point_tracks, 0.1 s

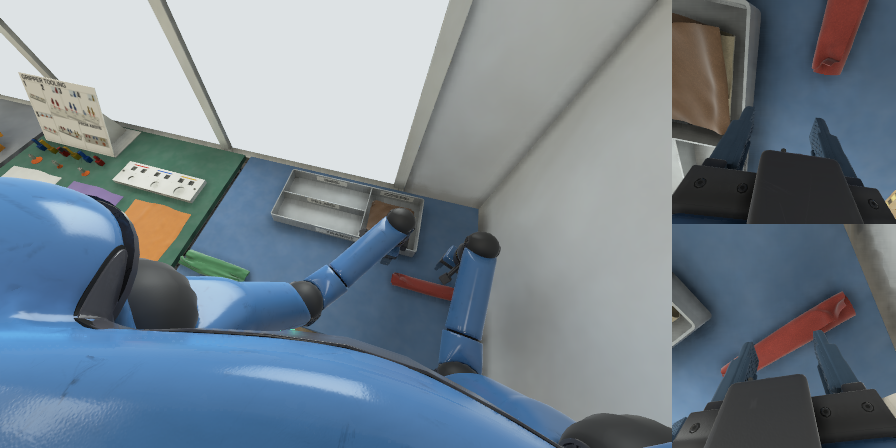R 366 159 824, 3 46 89, 76 57 -32, 64. L 173 95 862, 2 45 89, -29 86 -42, 64. Base. Camera 897, 0 -51 -86
0: (463.1, 259.6, 0.717)
1: (436.3, 263.9, 0.837)
2: (459.6, 280.2, 0.810)
10: (392.4, 237.0, 0.754)
11: (383.3, 262.4, 0.844)
12: (388.4, 240.1, 0.879)
base: (0.000, 0.000, 0.000)

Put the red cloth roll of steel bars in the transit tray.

0: (465.2, 261.3, 0.718)
1: (439.3, 264.7, 0.839)
2: (460.7, 283.6, 0.808)
10: (394.5, 239.4, 0.754)
11: (385.3, 264.9, 0.842)
12: (390.2, 242.5, 0.878)
